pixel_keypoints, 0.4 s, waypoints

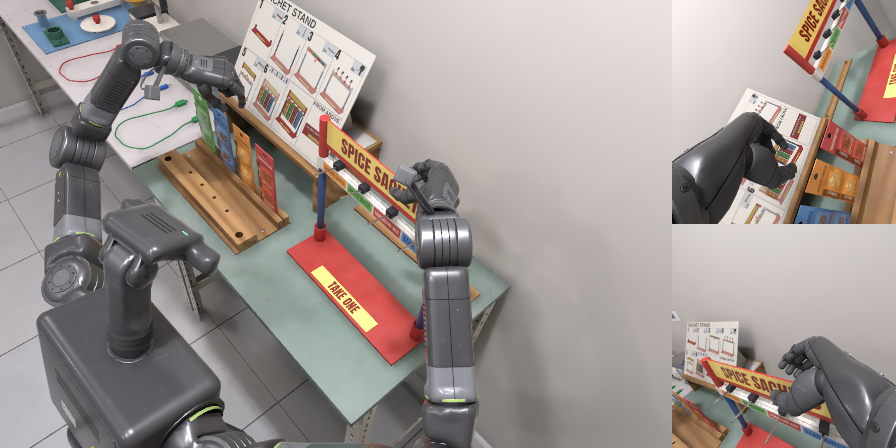R 120 -72 892, -47 -10 88, 71 -64 30, 33, tips 15 23 124, 21 72 125, 4 71 125, -12 71 122, -27 72 109. L -229 -261 1124, 20 42 88, -98 15 16, 13, tips 15 -27 125, 15 -66 126, 6 -43 74, -10 -40 66, -21 -39 60. Base. Camera 1003, 5 -66 -75

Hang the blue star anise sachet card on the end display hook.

R653455420587473427607434429t500498500i500501500m500501500r500501500l500502500 L370243599380316570390309581t500500500i500500500m500499500l500500500 B500500500
